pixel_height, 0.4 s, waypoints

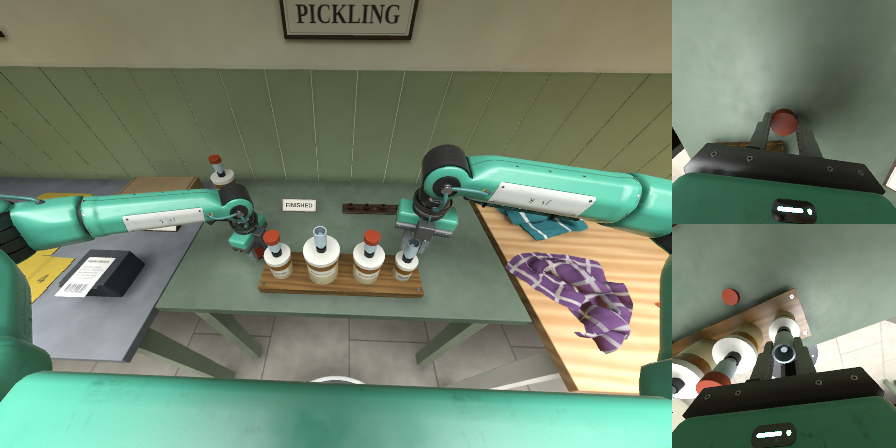R 183 431 318, 0 100 1, 97 0 -26, 29. L -240 573 397, 0 100 -1, 27 1 96, 36. Base. Camera 587, 0 74 67, 100 0 0

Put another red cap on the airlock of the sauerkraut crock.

R412244157500500500513 L257251016500500500494 B500500500
